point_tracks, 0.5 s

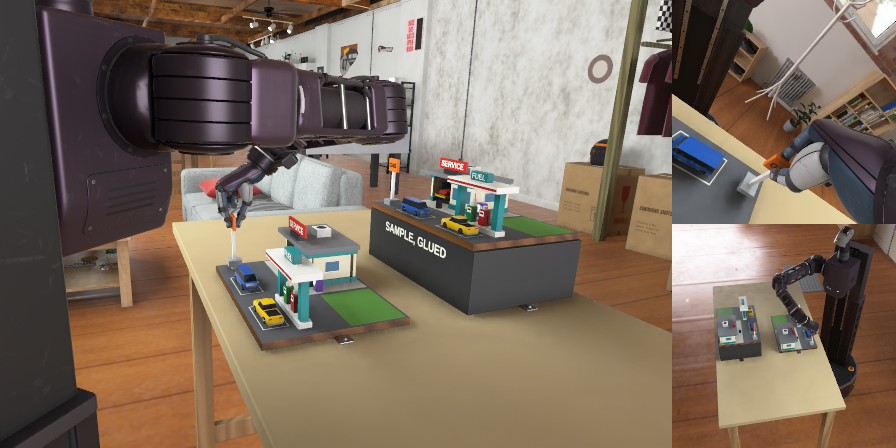R -198 -4 924, -9 97 23, -95 -1 -32, 0, tips 13 31 104, 14 45 106, 6 37 54, -8 35 48, -18 35 43. Base. Camera 1187, 3 -97 -25
0: (234.3, 158.3, 0.896)
1: (236.8, 220.9, 0.927)
2: (226.3, 220.7, 0.920)
3: (0.013, 0.031, 0.104)
4: (0.014, 0.045, 0.106)
5: (0.006, 0.037, 0.054)
6: (-0.008, 0.035, 0.048)
7: (-0.018, 0.035, 0.043)
base: (0.000, 0.000, 0.000)

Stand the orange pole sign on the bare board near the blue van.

0: (237.7, 157.7, 0.893)
1: (238.2, 220.4, 0.924)
2: (227.6, 220.0, 0.917)
3: (0.014, 0.039, 0.102)
4: (0.015, 0.036, 0.103)
